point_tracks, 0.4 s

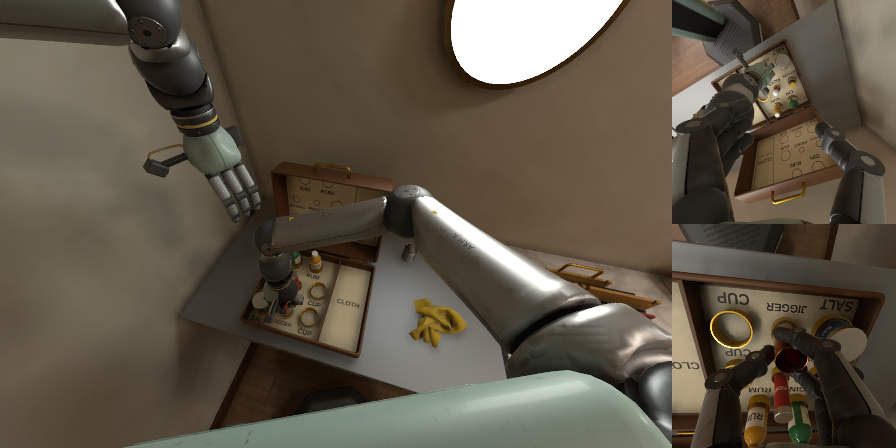R -158 247 695, -8 66 75, -99 -12 1, 27, tips 0 -17 143, 23 -2 145, 0 27 147, -23 0 145. L -210 -53 458, 0 66 75, -69 -54 48, 73, tips 0 46 145, 23 -44 146, 0 -45 147, -23 -44 146. Base. Head -8 48. Camera 765, 0 -67 -75
0: (279.8, 285.2, 0.606)
1: (291.5, 303.6, 0.695)
2: (276.5, 301.8, 0.695)
3: (0.000, -0.017, 0.143)
4: (0.023, -0.002, 0.145)
5: (0.000, 0.027, 0.147)
6: (-0.023, 0.000, 0.145)
10: (207.3, 142.6, 0.368)
11: (222.3, 186.7, 0.481)
12: (243.9, 208.9, 0.436)
13: (0.000, 0.046, 0.145)
14: (0.023, -0.044, 0.146)
15: (0.000, -0.045, 0.147)
16: (-0.023, -0.044, 0.146)
base: (0.000, 0.000, 0.000)
head: (-0.136, 0.838)

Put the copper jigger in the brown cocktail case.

0: (280.4, 287.0, 0.613)
1: (289.6, 304.7, 0.703)
2: (279.4, 303.4, 0.703)
3: (0.000, 0.006, 0.131)
4: (0.023, 0.000, 0.146)
5: (0.000, -0.009, 0.130)
6: (-0.023, -0.001, 0.145)
10: (207.2, 142.7, 0.368)
11: (222.3, 186.8, 0.481)
12: (243.8, 208.8, 0.436)
14: (0.023, -0.045, 0.146)
15: (0.000, -0.045, 0.146)
